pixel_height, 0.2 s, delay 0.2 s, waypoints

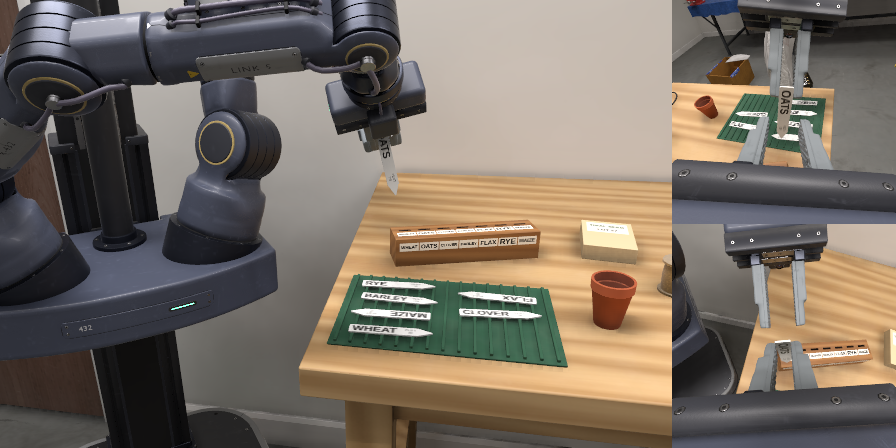R 58 191 781, 14 68 72, 97 -23 3, 15. L 60 205 834, 12 42 -90, -97 24 -2, 32. Camera 394, -1 37 93, 100 2 0

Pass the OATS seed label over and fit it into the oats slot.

R382137203500500500485 L384150177509495501500
